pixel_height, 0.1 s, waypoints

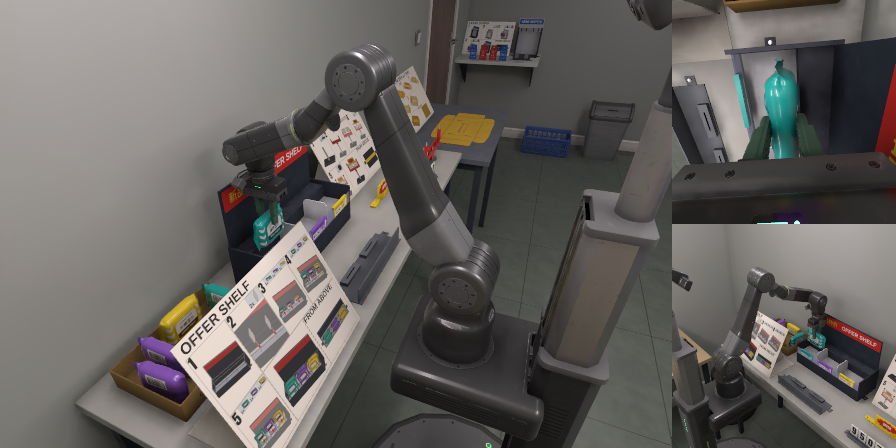R -206 587 958, 0 100 0, -91 0 43, 28. Base. Camera 784, -2 54 84, 100 4 0

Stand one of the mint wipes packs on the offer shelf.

R269230155500501500497 B501500500
